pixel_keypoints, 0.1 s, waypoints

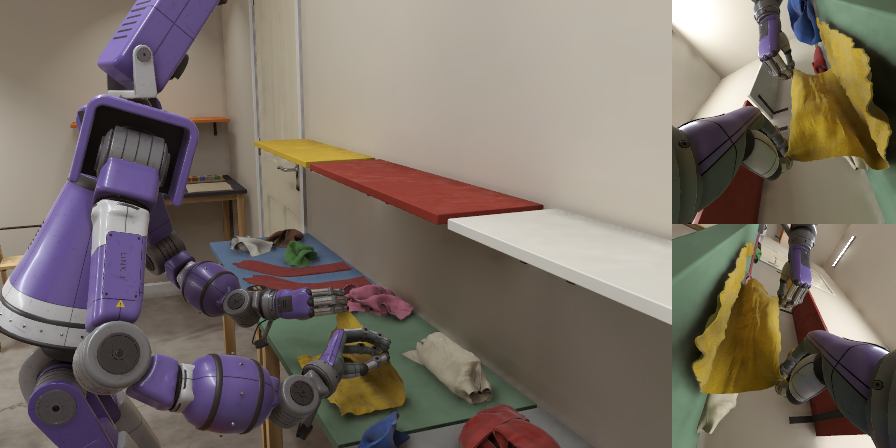R 84 239 1200, 94 2 33, -26 -58 77, 0, tips 15 41 122, 22 55 125, 4 53 124, -12 50 122. L 11 179 1420, 95 -2 32, -31 18 93, 0, tips 16 -42 122, 21 -57 125, 4 -55 125, -13 -53 122. Base. Camera 605, -2 -98 -22

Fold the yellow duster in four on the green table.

R498681507559696509557684509t500504499i499494498m500500500r500501500 L468611508517617511522615507t500498499i500504499m500500500r500499500 B500500500
